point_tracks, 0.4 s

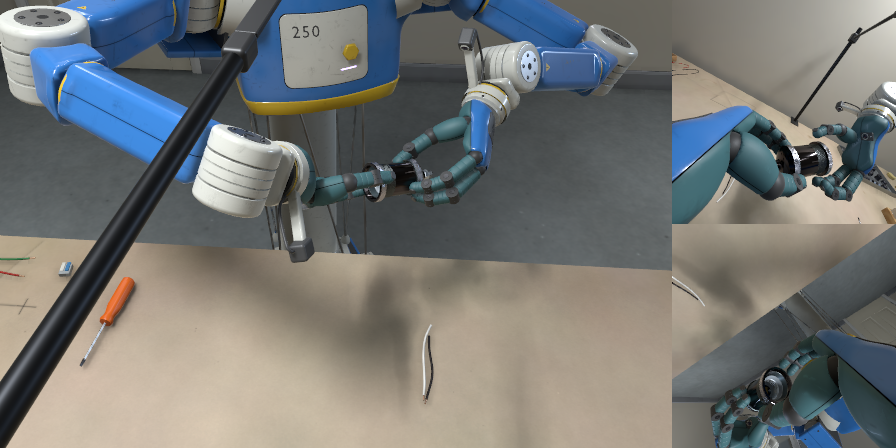R 41 -51 727, 90 -13 42, -41 9 91, 58, tips 15 10 125, 21 84 126, 4 83 125. L 97 -63 751, -89 45 3, -34 -71 61, 38, tips 16 -19 124, 20 -71 125, 4 -73 125. Base. Camera 742, 0 -71 -70
0: (277.3, 192.4, 0.676)
1: (383.2, 176.5, 0.692)
2: (353.9, 186.3, 0.763)
3: (0.015, 0.010, 0.125)
4: (0.021, 0.084, 0.126)
5: (0.004, 0.083, 0.125)
10: (495.0, 131.4, 0.748)
11: (401.6, 159.2, 0.769)
12: (420.7, 189.2, 0.733)
13: (0.016, -0.019, 0.124)
14: (0.020, -0.071, 0.125)
15: (0.004, -0.073, 0.125)
base: (0.000, 0.000, 0.000)

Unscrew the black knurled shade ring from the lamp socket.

0: (276.5, 192.5, 0.676)
1: (382.8, 181.7, 0.693)
2: (351.9, 181.2, 0.763)
3: (0.014, 0.010, 0.125)
5: (0.004, 0.084, 0.125)
10: (494.6, 131.7, 0.748)
11: (403.4, 162.9, 0.765)
12: (417.6, 185.2, 0.738)
13: (0.017, -0.048, 0.116)
14: (0.019, -0.053, 0.120)
15: (0.005, -0.061, 0.122)
